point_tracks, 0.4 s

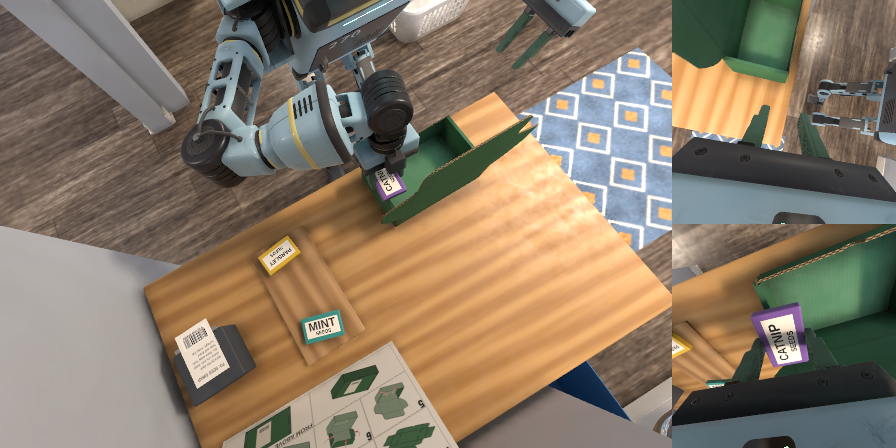R 107 -101 652, 14 40 90, 90 -42 4, 55. L 355 -344 614, -36 47 80, -51 -82 26, 40. Base. Camera 1581, -8 -26 -96
0: (385.0, 139.5, 0.544)
1: (369.1, 183.2, 0.651)
2: (400.4, 168.7, 0.654)
10: (568.6, -11.5, 0.518)
11: (500.8, 43.3, 0.622)
12: (520.1, 63.4, 0.607)
base: (0.000, 0.000, 0.000)

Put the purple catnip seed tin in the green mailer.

0: (448.2, 107.3, 0.552)
1: (426.4, 155.1, 0.659)
2: (451.2, 140.6, 0.663)
10: (568.7, -11.8, 0.518)
11: (500.9, 43.1, 0.622)
12: (520.2, 63.3, 0.606)
